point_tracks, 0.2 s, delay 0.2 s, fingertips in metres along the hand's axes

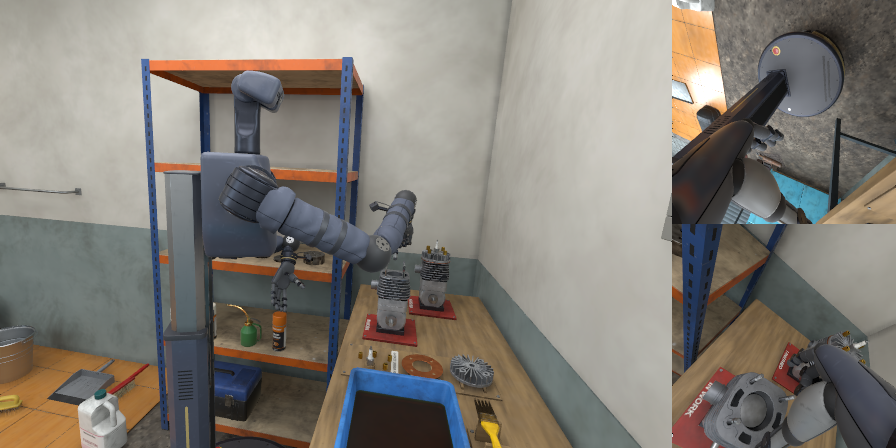R 216 109 1182, -7 99 10, 18 -8 98, 71, tips 16 -12 123, 15 106 123, 7 44 74, -10 40 67, -22 39 60. L -157 267 1182, 40 56 -72, 64 -74 -22, 96, tips 15 12 123, 21 -106 124, 4 -106 125, -13 -107 122, -28 -104 102. Base. Camera 602, 5 -98 -18
0: (397.5, 220.1, 1.170)
1: (394.5, 255.3, 1.137)
2: (394.6, 250.9, 1.227)
3 thumb: (0.016, -0.012, 0.123)
4 index: (0.015, 0.106, 0.123)
5 middle: (0.007, 0.044, 0.074)
6 ring: (-0.010, 0.040, 0.067)
7 little: (-0.022, 0.039, 0.060)
10: (282.3, 274.3, 1.268)
11: (301.5, 285.6, 1.169)
12: (282.2, 307.6, 1.195)
13 thumb: (0.015, 0.012, 0.123)
14 index: (0.021, -0.106, 0.124)
15 middle: (0.004, -0.106, 0.125)
16 ring: (-0.013, -0.107, 0.122)
17 little: (-0.028, -0.104, 0.102)
base: (0.000, 0.000, 0.000)

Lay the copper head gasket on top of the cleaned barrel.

0: (402.7, 227.1, 1.095)
1: (403.9, 264.6, 1.086)
2: (403.5, 257.8, 1.154)
3 thumb: (0.015, 0.001, 0.124)
4 index: (0.014, 0.087, 0.120)
6 ring: (-0.010, 0.040, 0.066)
7 little: (-0.021, 0.039, 0.061)
10: (282.3, 274.3, 1.268)
11: (301.5, 285.6, 1.169)
12: (282.2, 307.6, 1.194)
